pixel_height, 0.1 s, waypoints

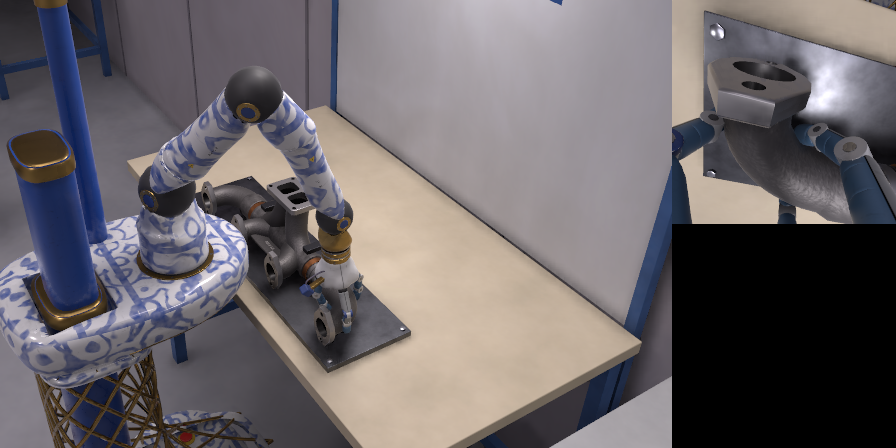R 25 1167 1321, 5 100 3, -30 -1 96, 73, tips 0 -56 146, 14 10 149, -49 33 147. Base. Camera 1231, 1 58 81, 100 -2 0

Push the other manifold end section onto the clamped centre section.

R336307066500500500486t501526497i466481472m530485496 B500500500
